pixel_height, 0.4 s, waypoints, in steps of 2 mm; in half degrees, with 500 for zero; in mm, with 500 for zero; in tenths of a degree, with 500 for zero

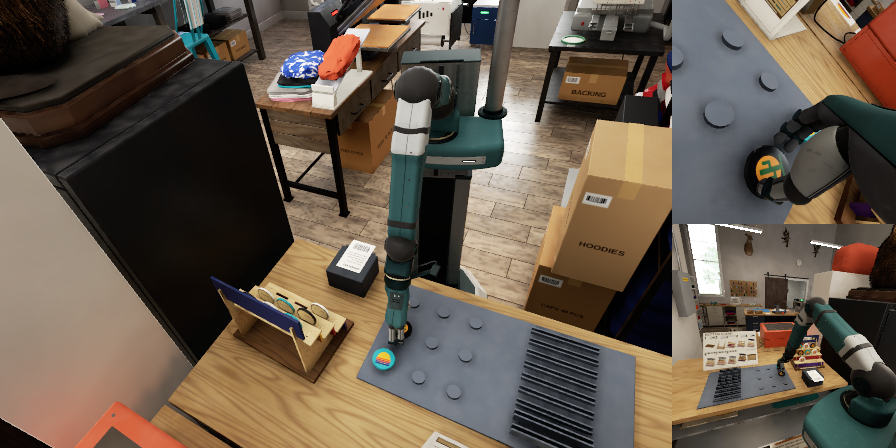R 50 931 573, 4 99 11, -33 11 -94, 45, tips 15 17 125, 24 77 126, 6 77 126. Base. Camera 1845, -9 68 73, 99 13 0

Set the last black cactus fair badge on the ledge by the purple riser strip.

R400328455497500501499t500500500i500500500m500500500 B500500500
